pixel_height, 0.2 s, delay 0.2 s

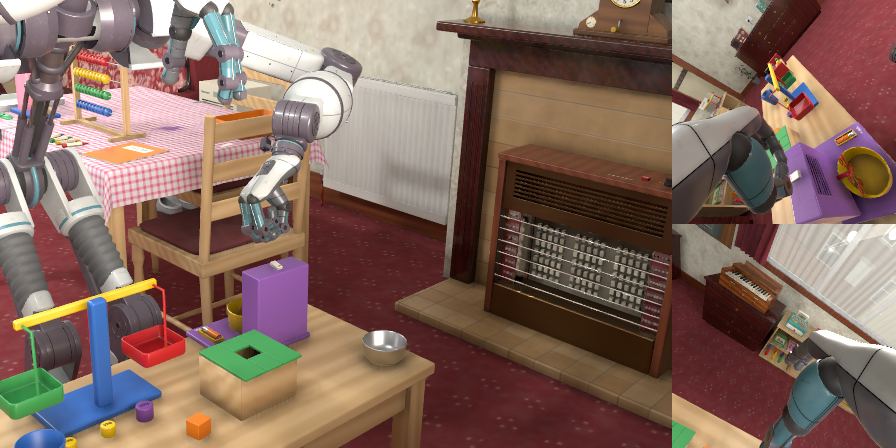R -176 181 1074, 0 100 0, 71 0 -70, 119, tips 21 -14 152, 30 130 154, 6 130 155. L -108 563 1472, 22 96 -17, 62 0 78, 0, tips 24 -49 133, 28 -66 135, 9 -55 85. Camera 784, 1 33 94, 100 -3 0

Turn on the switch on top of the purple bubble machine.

R200079602 L273257189512499517500t500498499i500501499m500500500
